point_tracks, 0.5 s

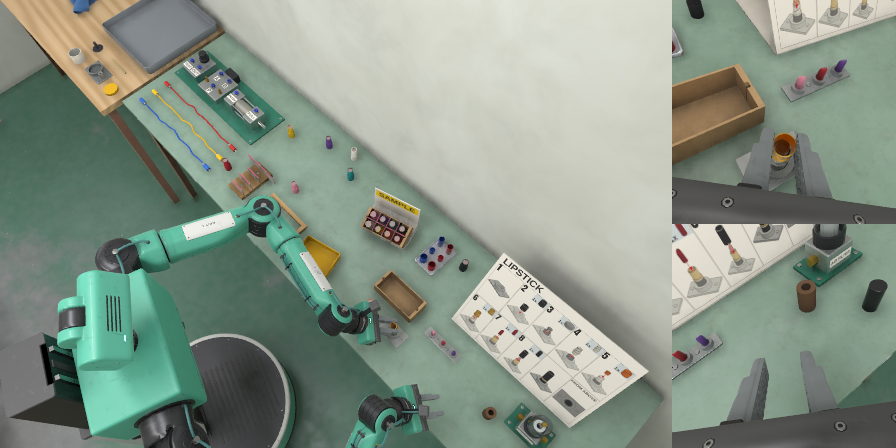R 264 477 1297, 79 12 60, 19 88 -43, 30. L 164 296 1425, 80 21 56, 8 89 -45, 19. Base. Camera 1490, -7 -45 -89
0: (402.8, 409.4, 1.226)
1: (432.6, 394.5, 1.308)
2: (438.1, 414.5, 1.287)
10: (359.8, 321.3, 1.357)
11: (392.8, 332.2, 1.416)
12: (390.9, 318.8, 1.434)
base: (0.000, 0.000, 0.000)

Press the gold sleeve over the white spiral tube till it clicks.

0: (403.1, 409.3, 1.227)
1: (432.9, 394.5, 1.309)
2: (438.4, 414.4, 1.287)
10: (364.7, 320.3, 1.354)
11: (392.9, 329.4, 1.427)
12: (392.0, 322.6, 1.436)
